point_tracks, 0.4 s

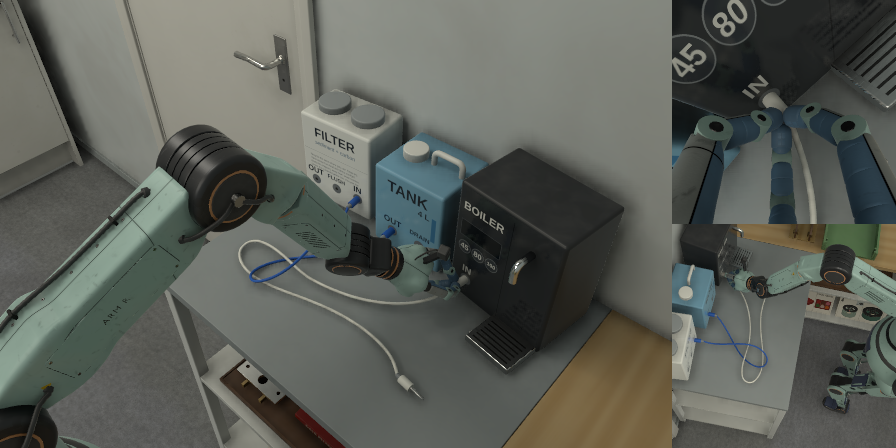R 216 112 1162, 78 28 56, -31 95 -4, 3, tips 0 -10 145, 9 3 145, -9 3 145. Camera 943, -4 -73 -68
0: (403.8, 267.1, 1.095)
1: (451.4, 276.4, 1.162)
2: (447.7, 288.1, 1.161)
3: (0.000, -0.010, 0.145)
4: (0.009, 0.003, 0.145)
5: (-0.009, 0.003, 0.145)

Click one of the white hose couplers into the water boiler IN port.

0: (399.1, 266.1, 1.088)
1: (449.2, 269.3, 1.156)
2: (441.6, 293.5, 1.154)
3: (0.000, -0.020, 0.146)
4: (0.018, 0.010, 0.146)
5: (-0.020, 0.013, 0.147)
